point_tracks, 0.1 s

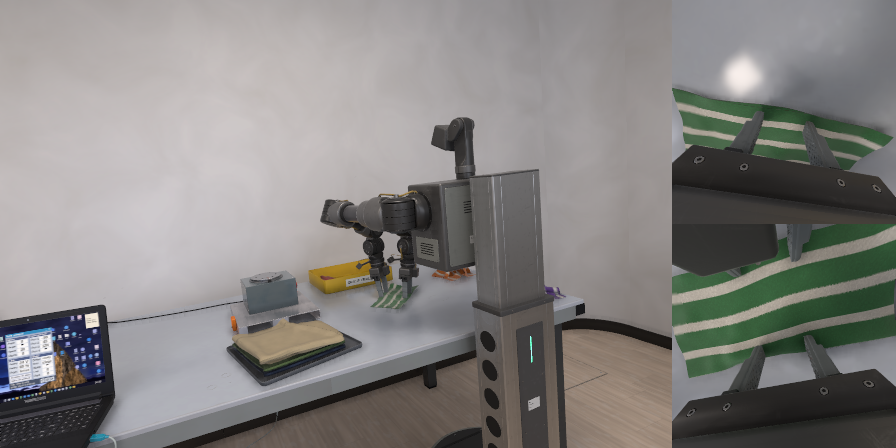R 306 296 1686, 0 99 17, 43 -16 89, 56. L 211 301 1736, 22 97 6, 44 -15 88, 56. Base. Camera 545, -11 -99 -12
0: (406.8, 264.8, 1.666)
1: (403.6, 294.5, 1.653)
2: (408.4, 289.0, 1.720)
10: (376.8, 264.6, 1.729)
11: (385.3, 288.3, 1.769)
12: (379.6, 293.5, 1.702)
base: (0.000, 0.000, 0.000)

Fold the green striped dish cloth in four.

0: (406.9, 265.5, 1.666)
1: (403.6, 295.2, 1.653)
2: (408.5, 289.7, 1.720)
10: (376.9, 265.3, 1.729)
11: (385.3, 288.9, 1.769)
12: (379.6, 294.1, 1.702)
